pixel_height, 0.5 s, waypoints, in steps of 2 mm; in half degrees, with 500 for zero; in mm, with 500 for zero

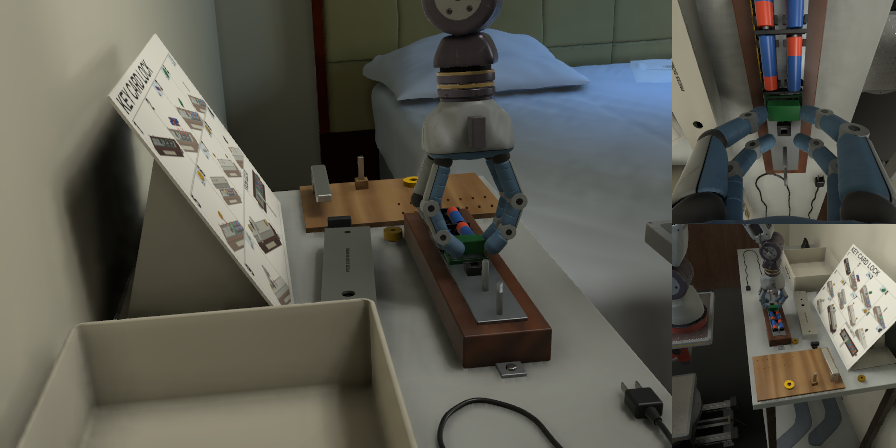R 127 335 813, 1 99 -15, 100 0 8, 32, tips 19 -24 147, 18 25 147, -18 19 146, -18 -18 146. Camera 1205, -2 36 93, 100 5 0

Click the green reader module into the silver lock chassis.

R468240434496500498485t500504499i501495498m500501500r500499500
